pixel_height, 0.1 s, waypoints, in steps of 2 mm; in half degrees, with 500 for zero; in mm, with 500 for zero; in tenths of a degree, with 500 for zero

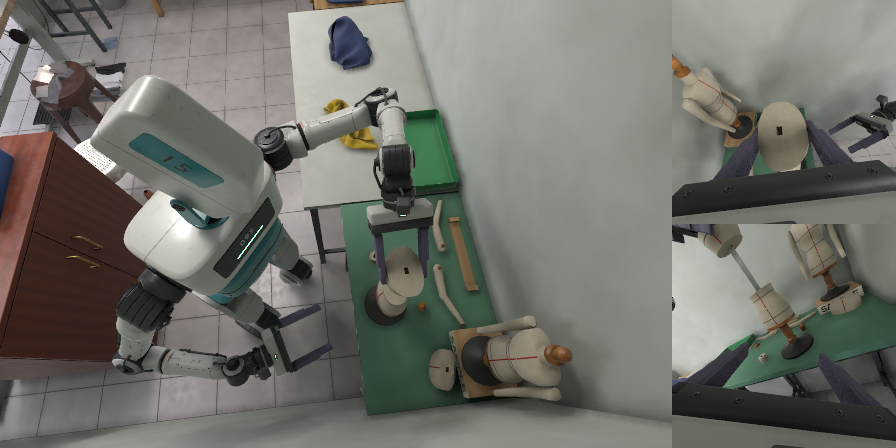R -62 1031 113, 88 18 44, 23 65 -72, 128. L 135 745 198, 11 71 -69, -99 0 -16, 80. Base. Camera 1950, -2 92 40, 100 2 0

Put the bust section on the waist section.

R321327460 L402274599500500501490 B500500500
